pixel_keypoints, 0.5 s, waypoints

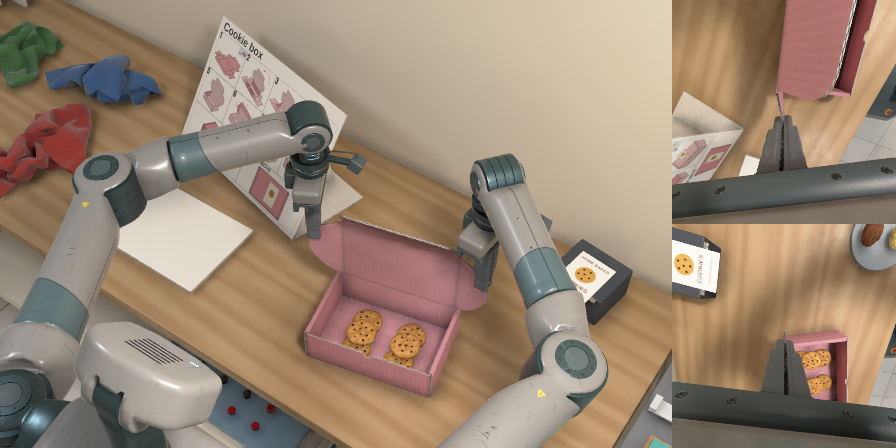R 259 101 1762, 2 66 75, -62 59 -51, 2. L -40 11 1851, 2 66 75, -12 75 -66, 2. Base. Camera 1581, -2 -67 -75

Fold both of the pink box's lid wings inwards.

R633532492632596491624599496 L479465486484535489479526486 B500500500
